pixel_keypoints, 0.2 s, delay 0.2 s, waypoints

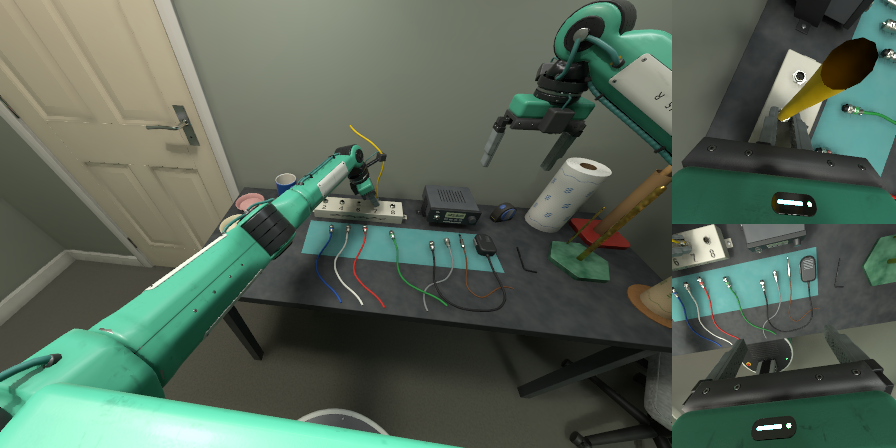R 375 -129 488, 0 72 69, 99 9 -9, 110. L 142 -82 856, 50 58 65, 12 69 -71, 17. Camera 597, 0 -72 -70

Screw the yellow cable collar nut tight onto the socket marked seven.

R715312501646403501712409501 L530439467543470499534461498
